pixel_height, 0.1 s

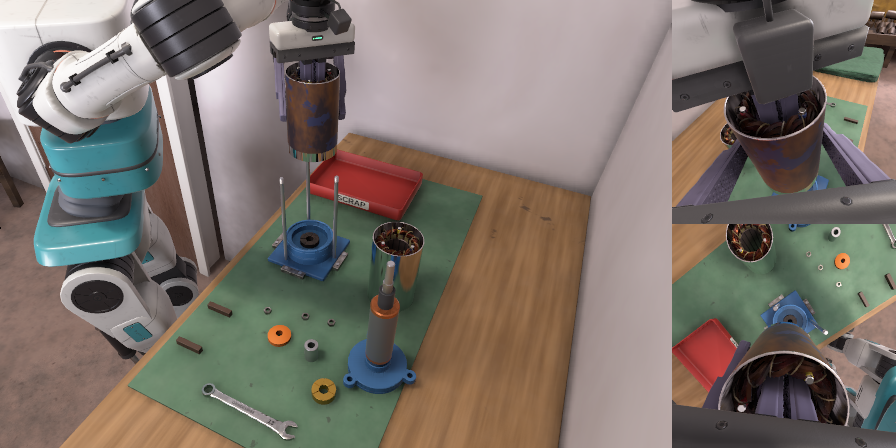R -32 424 780, -1 100 1, -93 0 -36, 3. L -32 411 780, 9 58 -81, -99 -1 -12, 91. Base. Camera 737, 2 65 76, 100 -2 0

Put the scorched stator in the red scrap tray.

R318106317499494499511 L318096335499494499489
